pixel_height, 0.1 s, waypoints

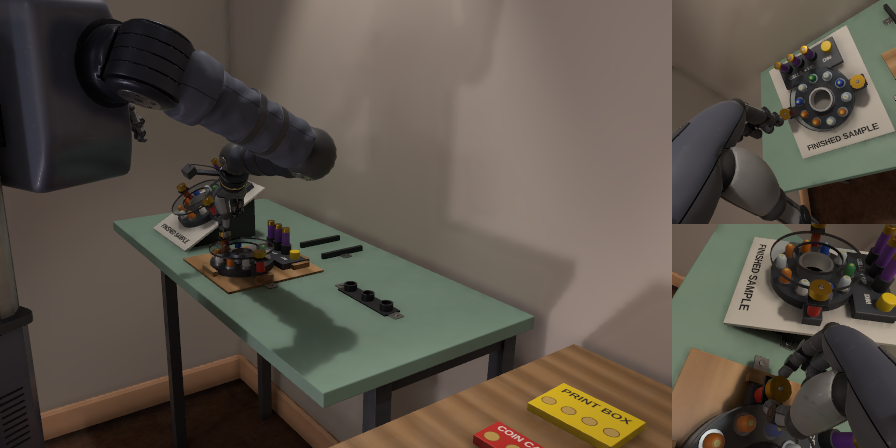R -264 457 1452, 1 100 0, -35 1 94, 15, tips 16 27 124, 15 68 125, 7 45 63, -10 41 57, -22 41 52. L -518 253 1527, 0 100 0, -66 1 -75, 96, tips 15 12 123, 21 -106 124, 4 -106 125, -13 -107 122, -28 -104 102. Base. Camera 526, 0 29 96, 100 -1 0

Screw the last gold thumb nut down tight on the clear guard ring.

R223230069499463501506t499496500i500504500m500498506r500499504l501499502 L120139274 B500500500
